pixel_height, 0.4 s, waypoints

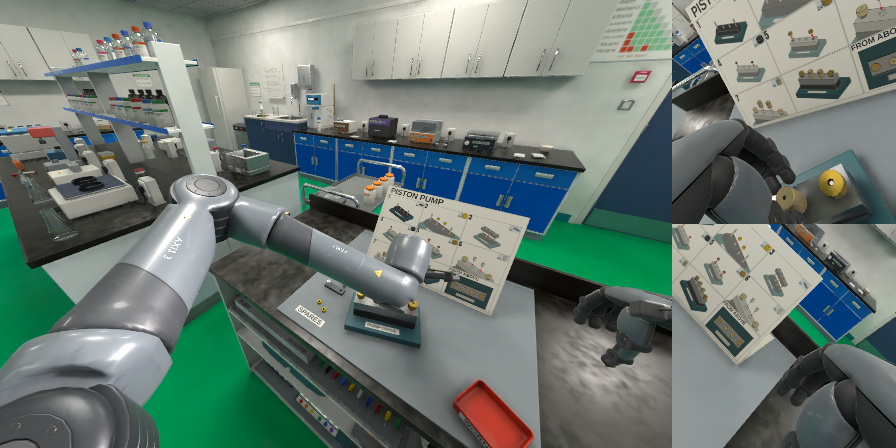R 444 360 223, 0 100 0, 40 0 92, 57, tips 17 10 124, 27 83 125, 6 84 125, -16 84 121. L 157 466 402, 0 100 -9, -10 -9 -99, 25, tips 16 -26 124, 25 -68 124, 6 -68 124, -13 -41 61. Base. Camera 585, 0 52 85, 100 0 0

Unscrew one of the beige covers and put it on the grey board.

R598336225t500500500i500500500m500500500r500500500 L395295120500595500501t501500500i500500500m500500500r500501505 B500500500
